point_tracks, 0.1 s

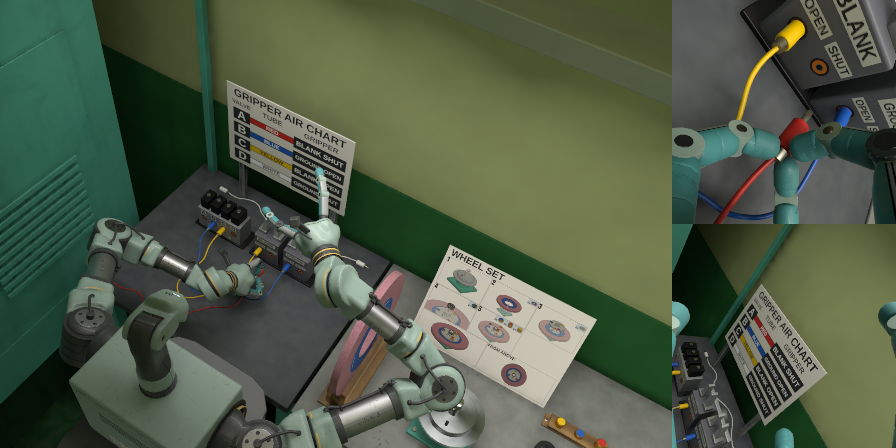R -69 -46 1394, -31 -71 64, 95 -26 16, 142, tips 0 -82 147, 71 41 147, -71 41 147. L -232 153 1902, 39 -2 92, 47 -86 -22, 9, tips 0 13 131, 12 -5 132, -11 -4 132. Base. Camera 1637, 9 -63 -77
0: (319.2, 241.8, 1.317)
1: (266.5, 211.3, 1.381)
2: (338.7, 191.8, 1.407)
3: (0.000, -0.082, 0.147)
4: (0.071, 0.041, 0.147)
5: (-0.071, 0.041, 0.147)
10: (234.3, 279.3, 1.791)
11: (258.2, 270.9, 1.899)
12: (253.8, 279.3, 1.905)
13: (0.000, 0.013, 0.131)
14: (0.012, -0.005, 0.132)
15: (-0.011, -0.004, 0.132)
base: (0.000, 0.000, 0.000)

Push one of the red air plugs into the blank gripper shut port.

0: (319.3, 241.7, 1.317)
1: (266.7, 211.2, 1.381)
2: (338.8, 191.7, 1.408)
10: (239.4, 275.2, 1.814)
11: (259.8, 266.4, 1.925)
12: (257.2, 272.3, 1.929)
13: (0.000, 0.012, 0.131)
14: (0.003, -0.003, 0.126)
15: (-0.002, -0.002, 0.126)
